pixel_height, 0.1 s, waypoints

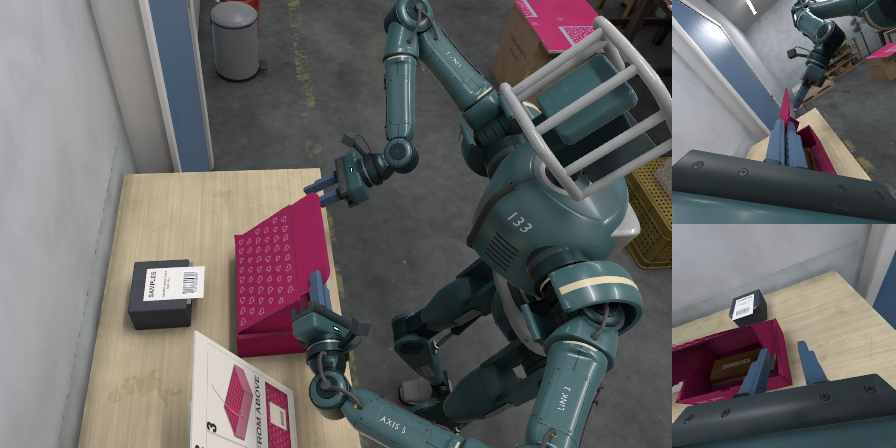R 12 853 785, -85 51 -14, -10 9 99, 38. L 28 800 542, -13 -1 99, 66 74 9, 2. Base. Camera 1014, 6 76 64, 100 -7 0

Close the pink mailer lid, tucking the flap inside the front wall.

R306180171499494496509 L318280209500500506498 B500500500
